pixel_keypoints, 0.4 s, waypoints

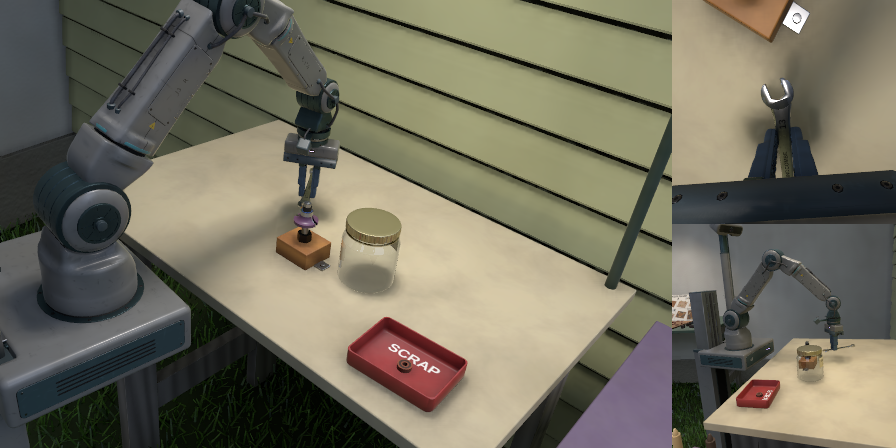R -62 -73 1447, -11 84 52, -99 -16 4, 14. Base. Camera 763, 11 -85 -52

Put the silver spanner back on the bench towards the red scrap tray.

R473338459473418463463417459 B500500500
